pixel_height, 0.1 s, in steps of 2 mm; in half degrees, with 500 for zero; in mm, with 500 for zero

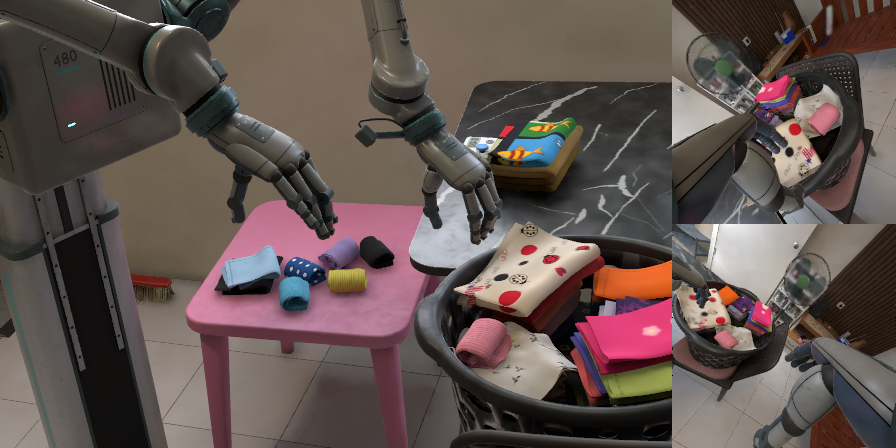R -113 570 1071, 0 100 0, 95 0 -32, 93, tips 15 -10 122, 21 103 119, 4 105 123, -13 105 119, -28 101 98. L 105 736 1307, 0 100 0, -74 0 67, 56, tips 15 -12 122, 21 -83 123, 4 -83 123, -12 -83 120, -27 -84 106. Camera 1549, -4 48 88, 100 9 0

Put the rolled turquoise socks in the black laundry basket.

R283215490500500500500 L445215403501500500501t500501500i500500500m500501501l500500500
